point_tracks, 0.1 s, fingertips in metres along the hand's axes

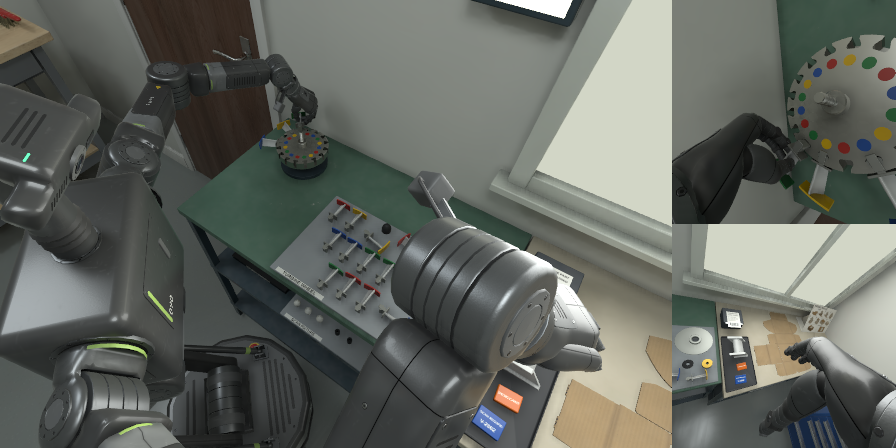R 180 123 406, 2 59 80, 98 -19 12, 96, tips 15 -12 123, 21 106 124, 4 106 125, -13 107 122, -28 104 102. L -119 -354 1310, -27 28 92, -96 -16 -23, 1, tips 16 -39 124, 24 -55 125, 6 -54 125, -10 -43 56, -22 -42 51. Base. Camera 943, -1 -59 -80
0: (558.6, 288.0, 0.309)
1: (455.2, 353.2, 0.399)
2: (557.4, 328.5, 0.413)
3 thumb: (0.015, -0.012, 0.123)
4 index: (0.021, 0.106, 0.124)
5 middle: (0.004, 0.106, 0.125)
6 ring: (-0.013, 0.107, 0.122)
7 little: (-0.028, 0.104, 0.102)
10: (307.1, 97.8, 1.199)
11: (296.9, 117.7, 1.307)
12: (302.9, 119.0, 1.312)
13 thumb: (0.016, -0.039, 0.124)
14 index: (0.024, -0.055, 0.125)
15 middle: (0.006, -0.054, 0.125)
16 ring: (-0.010, -0.043, 0.056)
17 little: (-0.022, -0.042, 0.051)
base: (0.000, 0.000, 0.000)

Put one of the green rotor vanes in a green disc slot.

0: (558.9, 288.4, 0.309)
1: (455.3, 353.4, 0.399)
2: (557.5, 328.8, 0.412)
10: (307.1, 98.6, 1.200)
11: (297.0, 118.3, 1.308)
12: (302.8, 119.7, 1.313)
13 thumb: (0.017, -0.055, 0.118)
14 index: (0.022, -0.047, 0.122)
15 middle: (0.006, -0.046, 0.121)
